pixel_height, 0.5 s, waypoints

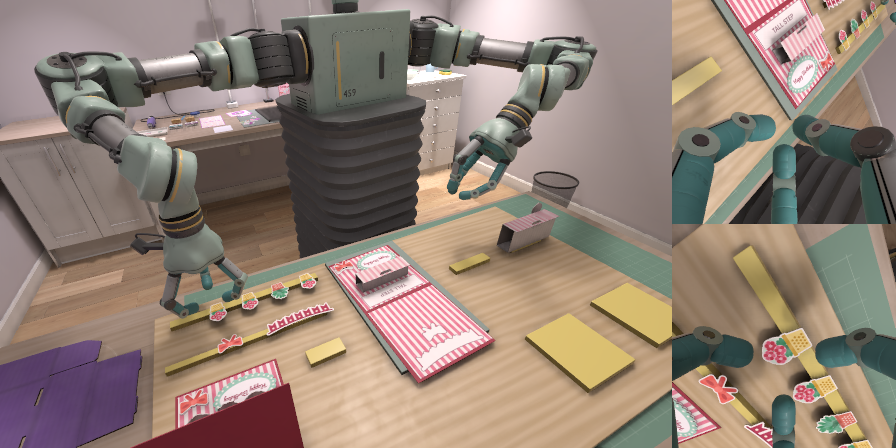R -246 408 425, 0 100 -1, 58 1 81, 47, tips 0 -31 132, 28 16 132, -28 16 132. L 226 304 600, -64 71 -29, -65 -70 -29, 16, tips 0 16 147, 14 -8 146, -14 -8 147. Base. Camera 459, -3 53 85, 100 6 0

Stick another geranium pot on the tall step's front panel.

R212298051500500500501t500500500i500500500m500500500 L458187154500500500501t500501500i500500500m500500500 B500500500
